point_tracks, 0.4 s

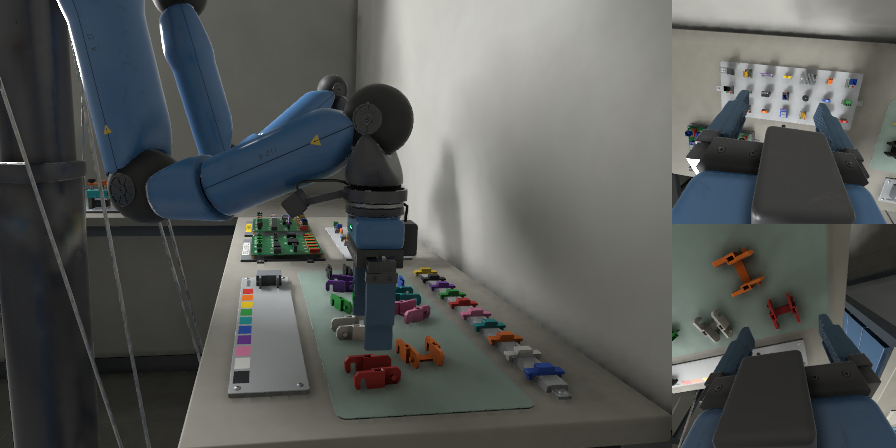R 40 110 579, -2 98 17, 8 17 -98, 94. L 73 -129 1308, 36 87 33, 7 33 -94, 94. Base. Camera 278, 2 -98 -17
0: (373.4, 215.1, 0.558)
1: (363.0, 303.0, 0.634)
2: (378.0, 339.1, 0.523)
10: (346.8, 129.3, 1.268)
11: (366.0, 178.3, 1.254)
12: (360.7, 167.7, 1.362)
base: (0.000, 0.000, 0.000)

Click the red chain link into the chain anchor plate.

0: (375.1, 238.8, 0.563)
1: (361.3, 328.5, 0.622)
2: (382.9, 355.6, 0.546)
